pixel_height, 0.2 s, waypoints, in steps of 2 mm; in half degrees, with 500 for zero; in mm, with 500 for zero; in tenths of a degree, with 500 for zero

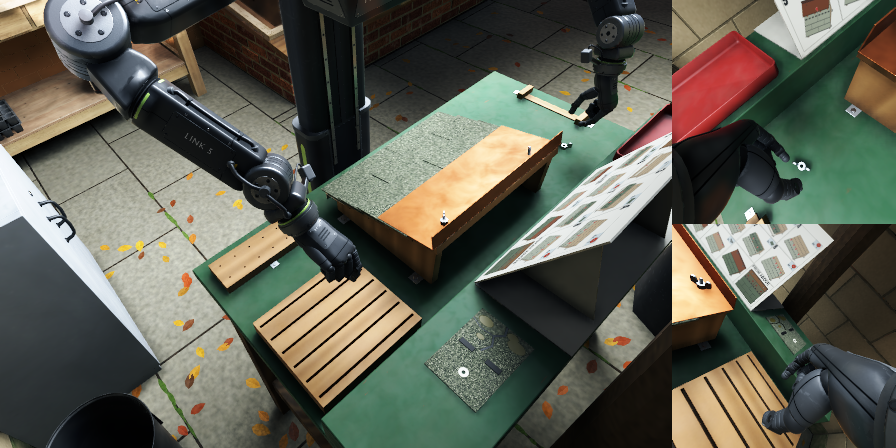R -44 624 429, 0 100 1, 84 0 -54, 29, tips 12 10 104, 13 68 105, 5 36 62, -8 34 56, -18 33 50. L 541 709 906, -41 88 25, -47 -44 76, 14, tips 13 -20 105, 13 -57 105, 5 -36 62, -8 -33 55, -18 -33 50. Base. Camera 1625, -6 76 65, 100 8 0

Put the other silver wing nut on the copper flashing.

R337269501499500500499t500500500i500500500m500500499r500500499l500500500 L581117458488513486491t500495499i500503499m500500499r500500500l499500499 B500500500
